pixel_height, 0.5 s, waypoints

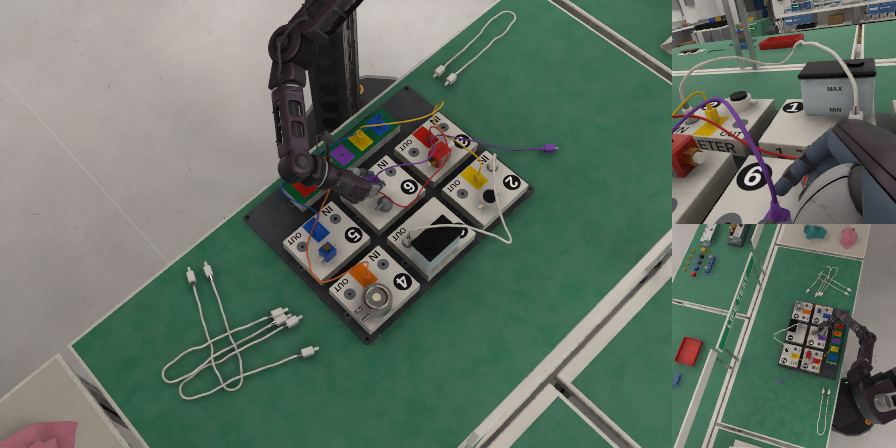R 14 1406 800, 56 65 51, 67 1 -74, 11, tips 12 23 104, 13 56 105, 5 37 61, -8 33 55, -18 34 49. Base. Camera 1486, -5 90 44, 100 5 0

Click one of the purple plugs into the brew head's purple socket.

R374178080500500500490t500506500i500493500m500500501r500500500l501499501 B500500500
